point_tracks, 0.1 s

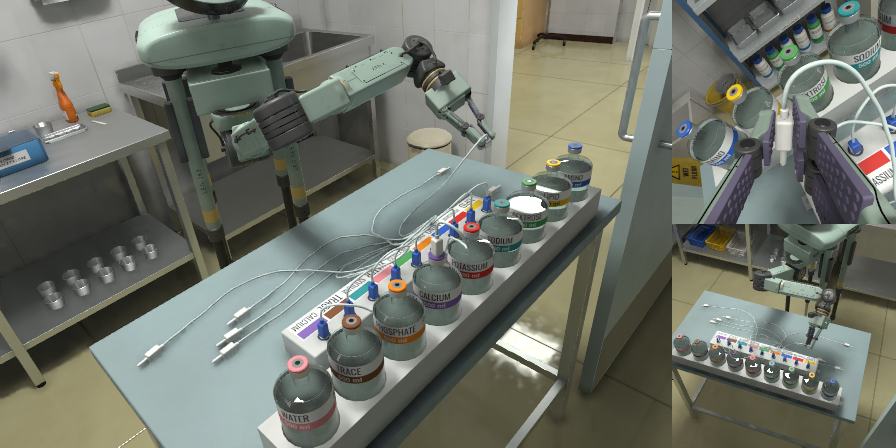R 309 -185 1034, 55 78 -30, -81 58 4, 14. Base. Camera 666, -12 -84 -53
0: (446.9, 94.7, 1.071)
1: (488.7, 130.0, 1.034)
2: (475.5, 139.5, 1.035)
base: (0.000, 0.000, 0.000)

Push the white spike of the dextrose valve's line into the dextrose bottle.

0: (451.9, 98.2, 1.048)
1: (495.4, 131.6, 1.001)
2: (487.9, 137.3, 1.000)
